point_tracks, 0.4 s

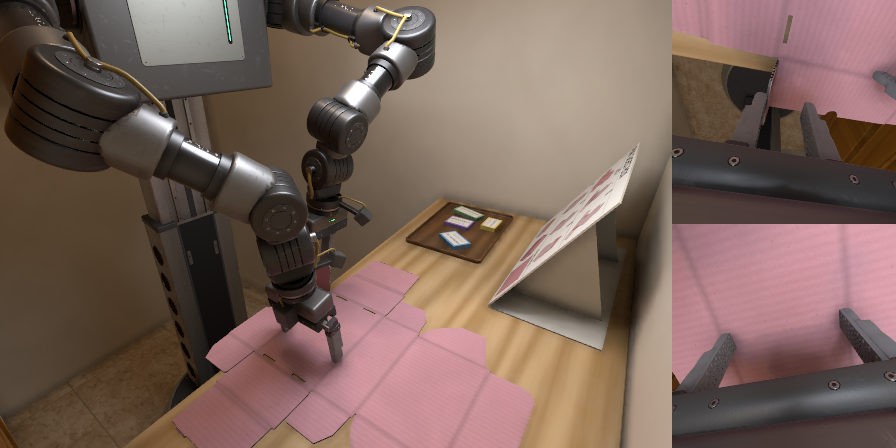R -46 203 654, 14 82 55, 78 26 -57, 110. L -38 78 769, -11 88 46, -62 30 -72, 37. Base. Camera 488, -3 -89 -45
0: (296.1, 288.6, 0.587)
1: (283.8, 322.5, 0.691)
2: (337.8, 354.3, 0.616)
10: (322.1, 208.8, 0.714)
11: (307.4, 265.6, 0.748)
12: (325.5, 255.3, 0.790)
base: (0.000, 0.000, 0.000)

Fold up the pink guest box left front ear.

0: (296.1, 295.4, 0.593)
1: (284.1, 327.5, 0.697)
2: (337.8, 359.8, 0.623)
10: (319.8, 224.8, 0.705)
11: (301.0, 279.9, 0.738)
12: (315.2, 273.3, 0.771)
base: (0.000, 0.000, -0.001)
